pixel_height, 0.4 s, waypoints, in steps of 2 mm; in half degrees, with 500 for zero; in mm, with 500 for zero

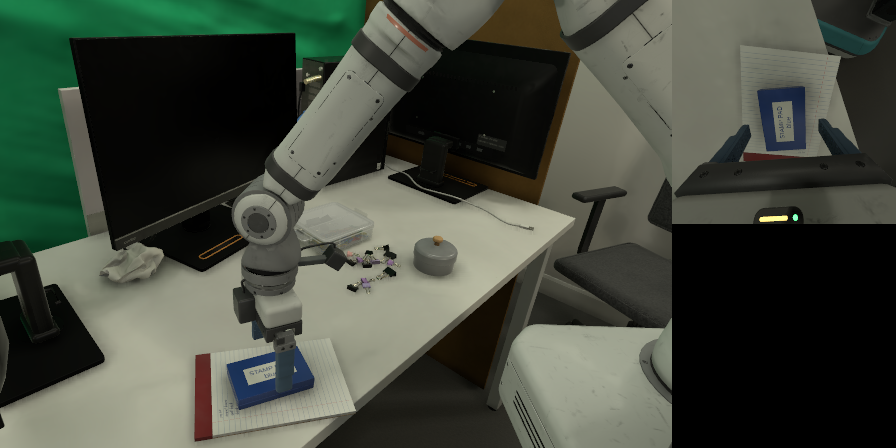R -62 453 482, 1 100 0, 43 0 -90, 97. Camera 1250, 3 45 89, 100 -6 0

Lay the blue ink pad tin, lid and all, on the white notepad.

R270327422500500500501
